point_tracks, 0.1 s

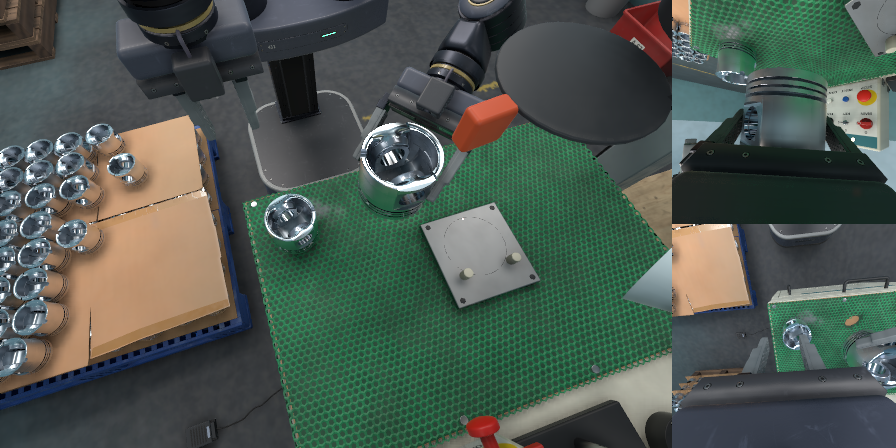R -129 -124 364, 2 39 92, 95 -28 10, 43. L 82 -71 410, -49 85 19, 82 52 -24, 105. Camera 1279, -2 -39 -92
0: (180.4, 21.5, 0.253)
1: (203.0, 127.7, 0.361)
2: (254.6, 114.8, 0.367)
10: (444.5, 89.0, 0.387)
11: (436.3, 193.9, 0.395)
12: (357.2, 149.8, 0.425)

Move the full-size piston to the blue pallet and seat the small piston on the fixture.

0: (234.6, 17.7, 0.244)
1: (244.4, 127.0, 0.352)
2: (290.0, 115.4, 0.357)
10: (408.6, 76.9, 0.391)
11: (397.6, 179.2, 0.399)
12: (327.9, 139.5, 0.427)
